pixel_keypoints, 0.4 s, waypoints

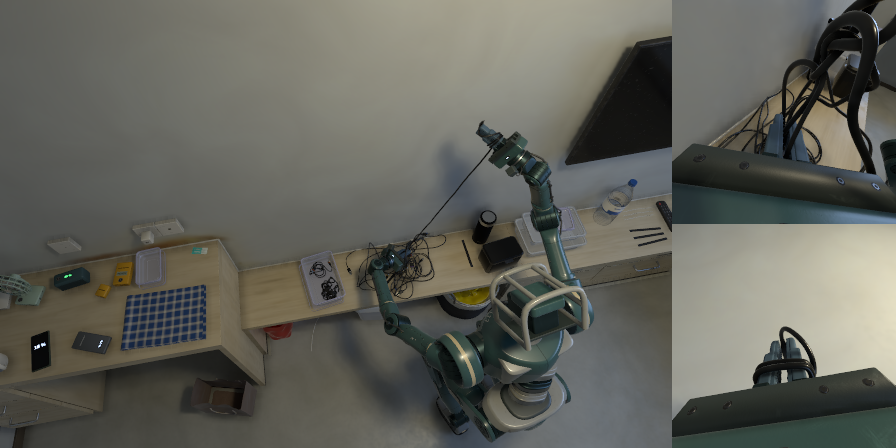R 438 -279 1337, -78 -62 2, 30 -41 -86, 9. L 330 127 2066, 76 -31 58, 60 67 -43, 5. Base. Camera 1998, -7 -50 -86

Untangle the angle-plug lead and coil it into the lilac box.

R681394494646360492651355498 L552554501571542503569539500 B500500500
